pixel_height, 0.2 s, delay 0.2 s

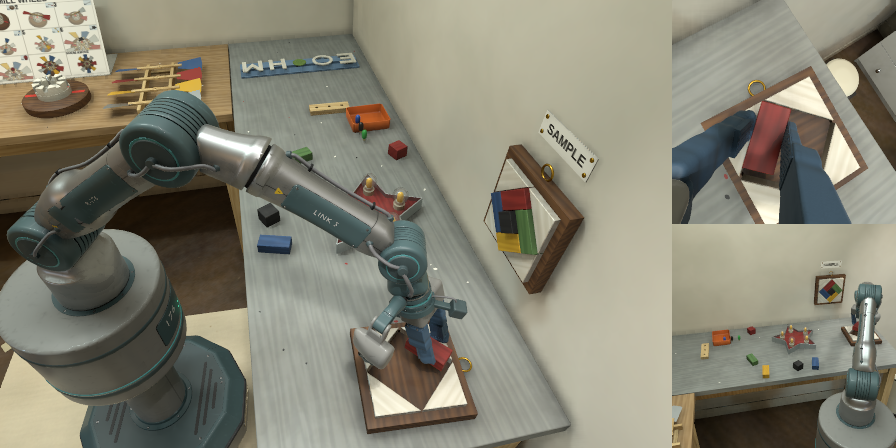R 171 743 387, 27 94 -20, -61 1 -79, 36. Base. Camera 822, 0 72 70, 100 0 0

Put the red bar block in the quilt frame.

R429354074498500500493
